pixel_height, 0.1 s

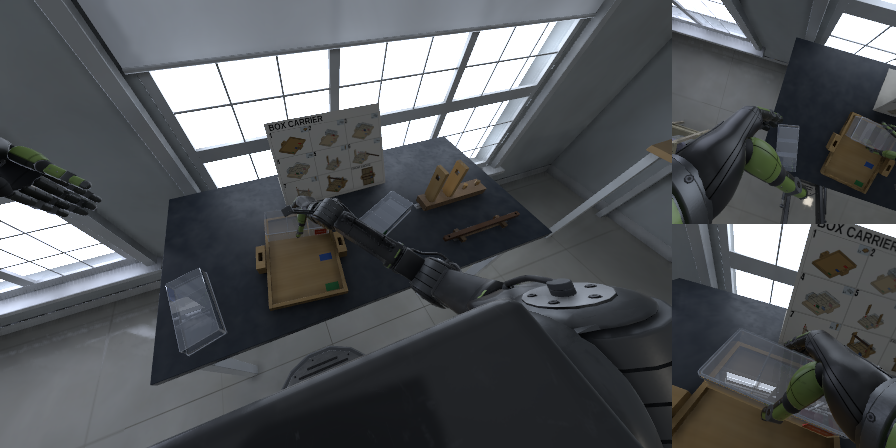R -133 604 463, -42 91 3, -21 -13 97, 96, tips 16 -12 122, 21 104 125, 4 95 126, -12 97 122, -28 103 103. L -462 303 293, 70 71 -8, 66 -69 -30, 96, tips 15 14 122, 21 -108 123, 4 -108 125, -12 -108 121, -28 -106 101. Base. Camera 661, 0 81 59, 100 0 0

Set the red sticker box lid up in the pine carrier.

R296219051501500498485t497508501i499492502m502488499r500499500l500497502 L087192357500500500499t500501500i500499499m500500500l500500500 B500500500
